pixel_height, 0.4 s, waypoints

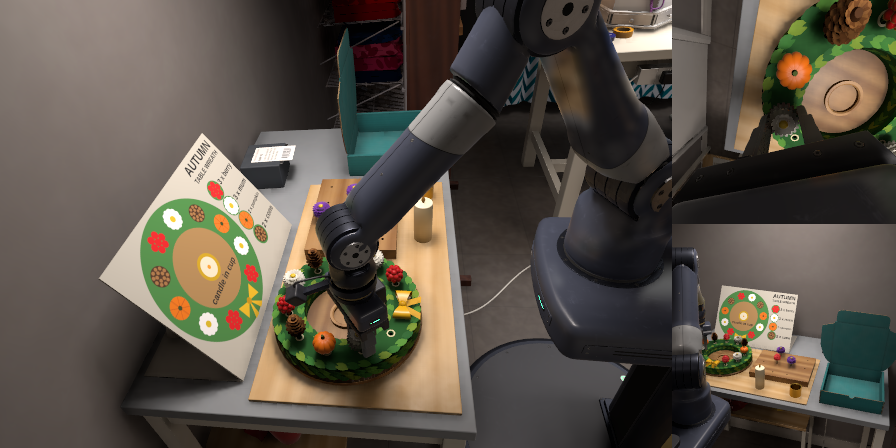R -30 609 433, 1 100 0, -47 0 88, 38. Base. Camera 695, -7 64 76, 99 12 0

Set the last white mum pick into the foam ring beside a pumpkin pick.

R361341076500500500491 B500500500
